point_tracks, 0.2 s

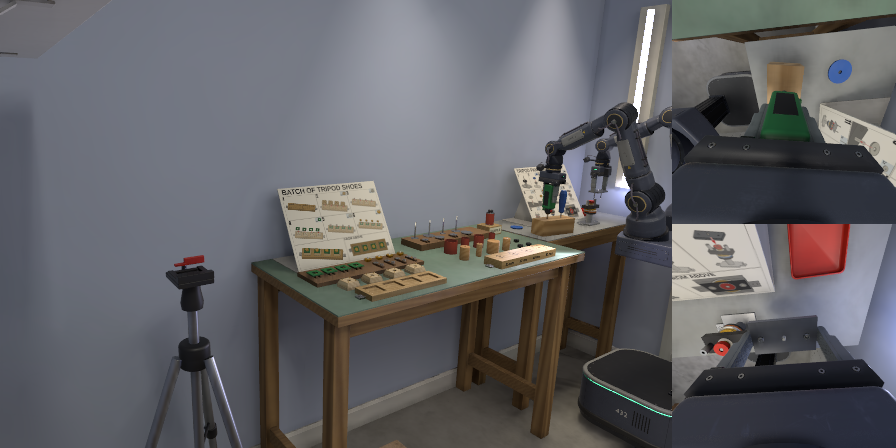R 1334 -174 2557, -2 97 23, 83 -11 55, 91. L 951 -111 2240, -3 97 22, -40 -21 89, 42. Base. Camera 548, 2 -97 -23
0: (600.8, 165.1, 2.530)
1: (591.6, 189.5, 2.526)
2: (603.4, 187.9, 2.587)
10: (552.0, 171.2, 2.213)
11: (543.3, 196.9, 2.268)
12: (554.2, 199.3, 2.213)
base: (0.000, 0.000, 0.000)

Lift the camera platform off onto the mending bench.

0: (601.6, 173.0, 2.572)
1: (593.0, 196.9, 2.572)
2: (603.4, 195.3, 2.627)
10: (552.0, 171.2, 2.213)
11: (544.5, 197.1, 2.263)
12: (553.3, 199.0, 2.218)
